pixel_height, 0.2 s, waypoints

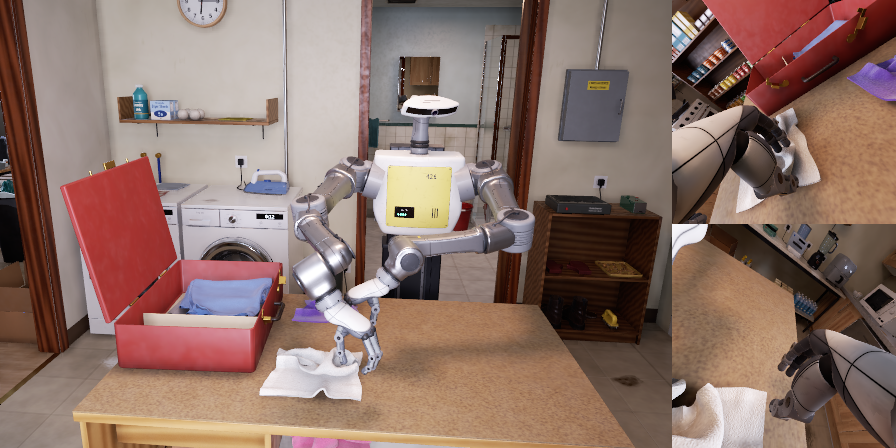R 55 632 1099, 0 100 0, 92 0 -40, 44, tips 14 21 134, 25 81 136, 7 81 136, -12 81 131. L 66 635 1280, -5 100 0, 100 5 8, 44, tips 14 -21 134, 25 -81 136, 6 -81 135, -12 -82 131. Base. Camera 729, 0 27 96, 100 -1 0

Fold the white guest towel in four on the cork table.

R355374060500500500500t500500500i500500500m500500500r500501500 L356338058500499500499t500500501i500502500m500499500r500499500 B501500500
